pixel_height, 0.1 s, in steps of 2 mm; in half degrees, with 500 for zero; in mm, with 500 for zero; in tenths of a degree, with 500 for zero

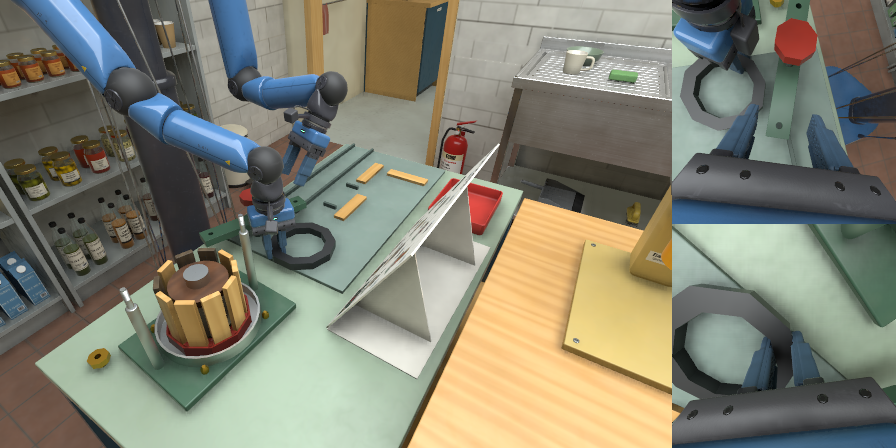R -147 596 697, 0 100 0, -93 0 -36, 22. L -111 479 845, -44 84 -32, -59 0 81, 60. Base. Camera 1420, -1 60 80, 100 1 0

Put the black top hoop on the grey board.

R275250412500500500520 L292174471 B500500500
